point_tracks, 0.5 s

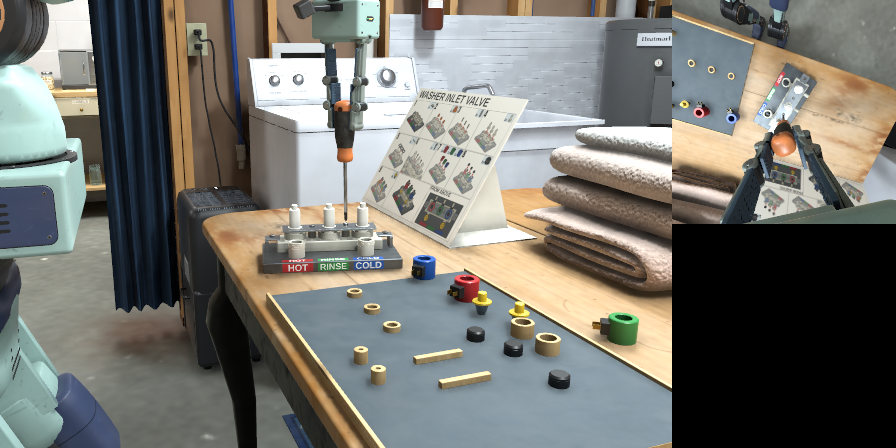R 15 -179 1109, 0 97 26, -79 -15 59, 32. Camera 1112, 0 -97 -25
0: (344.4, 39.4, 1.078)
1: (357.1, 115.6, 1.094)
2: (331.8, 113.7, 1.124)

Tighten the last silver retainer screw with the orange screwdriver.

0: (343.6, 39.4, 1.075)
1: (348.8, 114.4, 1.112)
2: (338.2, 115.1, 1.102)
